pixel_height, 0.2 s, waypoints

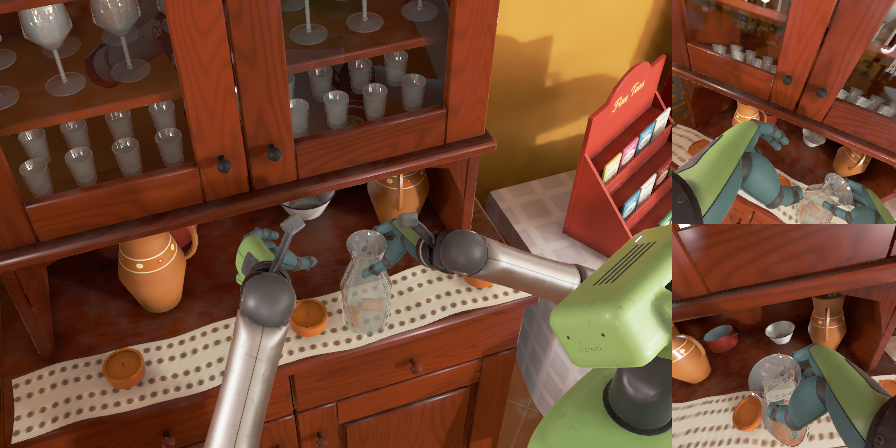R 20 1072 987, -72 69 1, 2 1 100, 46, tips 16 15 125, 21 74 126, 4 78 126, -13 74 122, -27 69 110. L -106 926 872, 47 62 63, 80 0 -60, 64, tips 15 -7 125, 24 -87 126, 6 -86 125, -10 -40 66, -21 -39 60. Camera 1249, -3 71 71, 100 4 0

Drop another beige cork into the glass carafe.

R369261166500500500485t503546484i499474493m499481495r500495499l500500500 L283253327501498499505t500503500i500498500m500497500l501500500
